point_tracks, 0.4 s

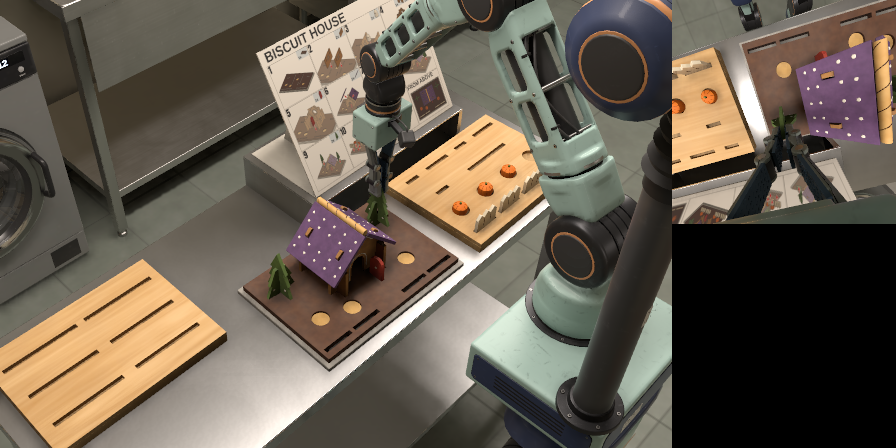R 82 -77 1607, 0 71 70, -72 48 -50, 7. Base. Camera 1196, 0 -71 -70
0: (380.4, 133.5, 1.523)
1: (382.7, 179.8, 1.613)
2: (372.9, 186.3, 1.600)
base: (0.000, 0.000, 0.000)

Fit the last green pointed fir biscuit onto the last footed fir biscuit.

0: (379.8, 137.8, 1.529)
1: (382.3, 183.4, 1.620)
2: (372.1, 190.2, 1.606)
